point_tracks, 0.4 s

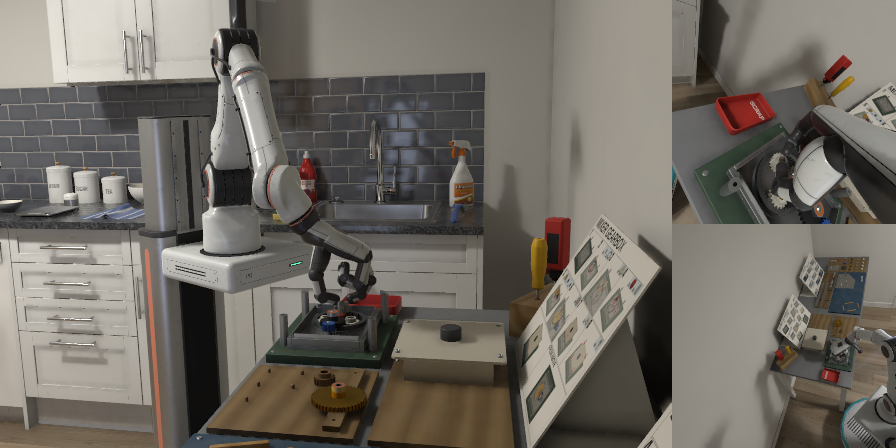R 17 169 1429, 3 99 17, 97 -6 22, 4, tips 24 48 155, 25 83 157, 10 64 89, -15 61 80, -31 59 72. Base. Camera 471, -2 -98 -17
0: (341.8, 247.7, 1.408)
1: (337.7, 304.6, 1.426)
2: (348.8, 303.5, 1.431)
3: (0.024, 0.048, 0.155)
4: (0.025, 0.083, 0.157)
5: (0.010, 0.064, 0.089)
6: (-0.015, 0.061, 0.080)
7: (-0.031, 0.059, 0.072)
base: (0.000, 0.000, 0.000)

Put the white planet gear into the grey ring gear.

0: (342.4, 248.3, 1.411)
1: (339.2, 304.9, 1.429)
2: (348.5, 304.1, 1.433)
3: (0.025, 0.057, 0.152)
4: (0.028, 0.074, 0.153)
5: (0.009, 0.064, 0.089)
6: (-0.015, 0.061, 0.079)
7: (-0.030, 0.059, 0.073)
